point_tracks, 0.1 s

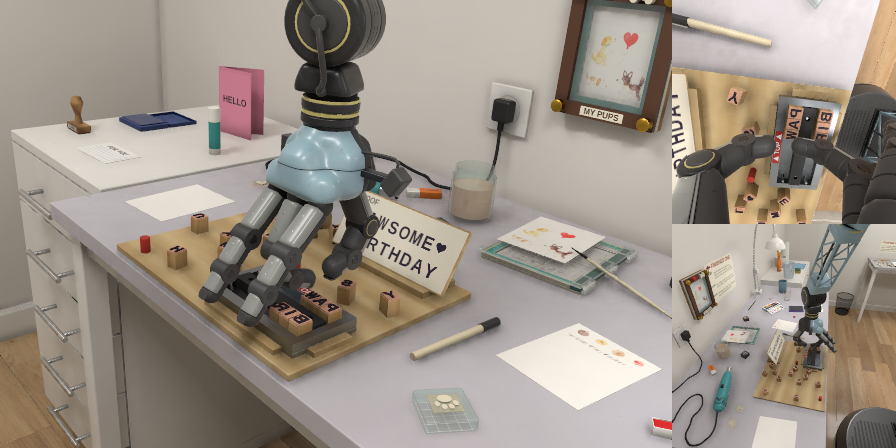R -19 61 754, -7 93 36, -69 21 -69, 18, tips 0 -22 158, 30 123 158, 0 19 160, -30 124 158. Base. Camera 399, 5 -92 -38
0: (324.8, 174.8, 0.711)
1: (329.4, 273.3, 0.767)
2: (305.3, 282.4, 0.741)
3: (0.000, -0.022, 0.158)
4: (0.030, 0.123, 0.158)
5: (0.000, 0.019, 0.160)
6: (-0.030, 0.124, 0.158)
base: (0.000, 0.000, 0.000)

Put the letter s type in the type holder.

0: (346.6, 169.7, 0.739)
1: (346.1, 265.4, 0.794)
2: (328.9, 275.4, 0.764)
4: (0.030, 0.124, 0.157)
6: (-0.030, 0.124, 0.157)
